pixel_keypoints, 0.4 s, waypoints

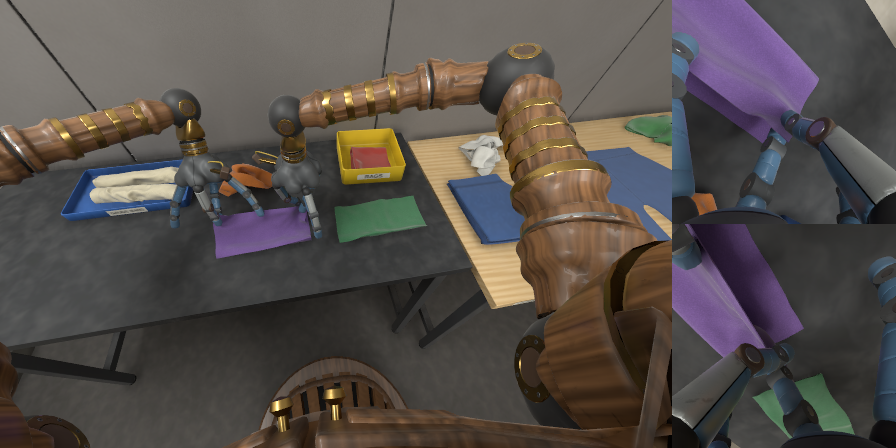R -101 -58 768, 0 59 81, 89 -37 27, 0, tips 0 3 175, 115 0 177, -16 -7 175, -115 0 177. L -330 -18 727, 8 87 48, 14 47 -87, 0, tips 0 9 182, 116 0 177, -2 -9 183, -116 0 177. Base. Head -10 54. Camera 647, 0 -58 -81

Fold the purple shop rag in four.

R461427542462471537468468537t500506496i500500500m516488493r500500500 L373429552384491542386487541t500483490i500500500m502525487r500500500 B500500500
